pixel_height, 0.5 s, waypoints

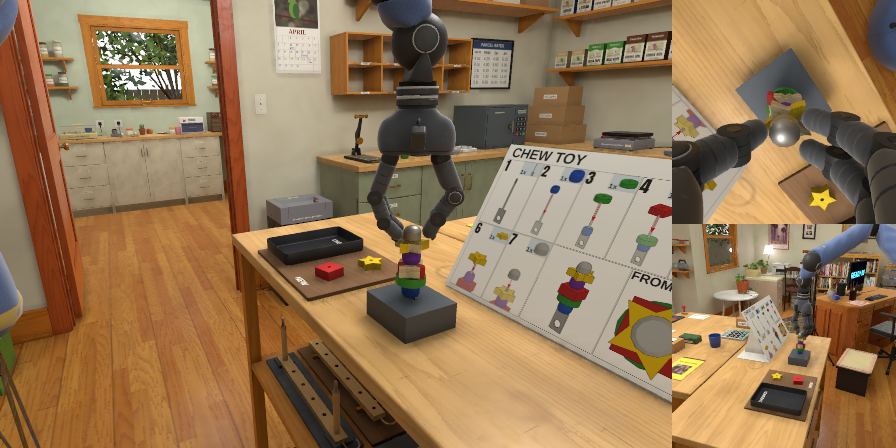R 116 188 633, 0 100 1, -98 0 19, 28, tips 0 -26 177, 15 25 178, -15 25 178. Base. Camera 354, -1 28 96, 100 2 0

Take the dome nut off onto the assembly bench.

R412224165500608500501t500500500i500500500m500501500 B500500500
